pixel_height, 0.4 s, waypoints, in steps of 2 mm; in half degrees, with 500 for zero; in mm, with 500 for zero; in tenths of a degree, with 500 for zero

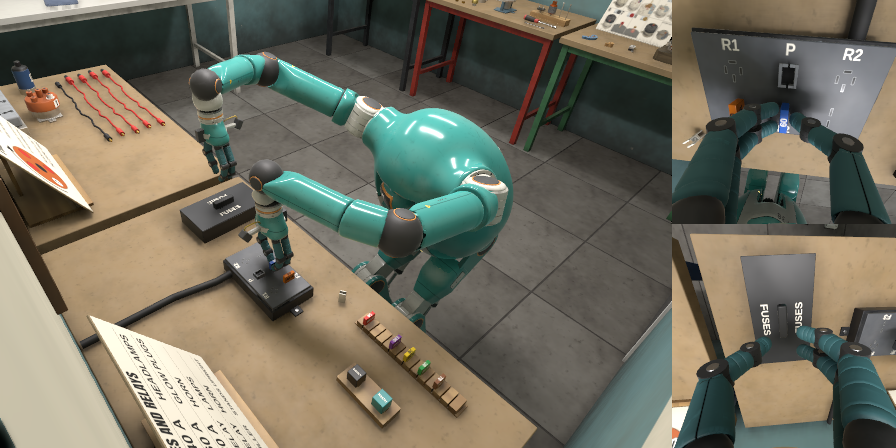R -266 690 995, 5 100 -6, 70 -8 -71, 27, tips 0 -23 146, 12 22 147, -12 22 147. L -101 779 764, 5 100 -6, -68 8 73, 12, tips 0 15 145, 12 -14 146, -12 -14 147. Base. Camera 1641, 4 65 76, 100 -6 0

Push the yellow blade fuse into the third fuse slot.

R219171476500500500501t500500500i500500500m500500500 L274258434500500500505t500502500i500497500m500498500 B500500500
